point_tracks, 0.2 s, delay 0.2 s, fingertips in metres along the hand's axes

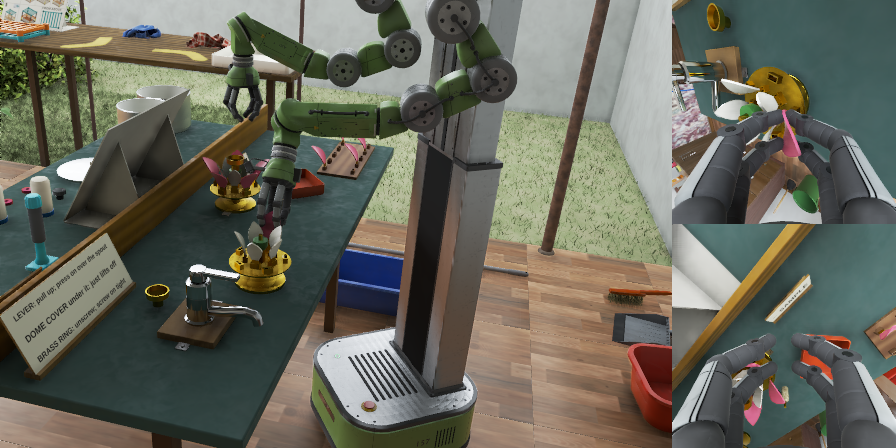R -276 -324 1976, -6 90 44, 84 -19 51, 16, tips 18 -16 146, 18 16 146, -18 17 147, -18 -16 146. L -151 -3 1545, -18 98 -11, 18 14 97, 0, tips 19 7 145, 18 -7 146, -18 -6 146, -18 7 146. Base. Camera 796, 6 -90 -43
0: (242.1, 74.4, 1.923)
1: (236.8, 115.1, 1.967)
2: (247.8, 113.8, 1.985)
3 thumb: (0.018, -0.016, 0.146)
4 index: (0.018, 0.016, 0.146)
5 middle: (-0.018, 0.017, 0.147)
6 ring: (-0.018, -0.016, 0.146)
10: (279.6, 171.6, 1.558)
11: (271.2, 222.1, 1.555)
12: (268.8, 220.9, 1.536)
13 thumb: (0.019, 0.007, 0.145)
14 index: (0.018, -0.007, 0.146)
15 middle: (-0.018, -0.006, 0.146)
16 ring: (-0.018, 0.007, 0.146)
base: (0.000, 0.000, 0.000)

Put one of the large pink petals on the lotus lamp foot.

0: (242.0, 74.3, 1.923)
1: (236.6, 115.1, 1.967)
2: (247.7, 113.7, 1.985)
10: (279.5, 174.4, 1.562)
11: (271.2, 224.8, 1.559)
12: (268.8, 223.7, 1.540)
13 thumb: (0.019, -0.012, 0.134)
14 index: (0.018, 0.019, 0.130)
15 middle: (-0.018, 0.019, 0.133)
16 ring: (-0.018, -0.019, 0.129)
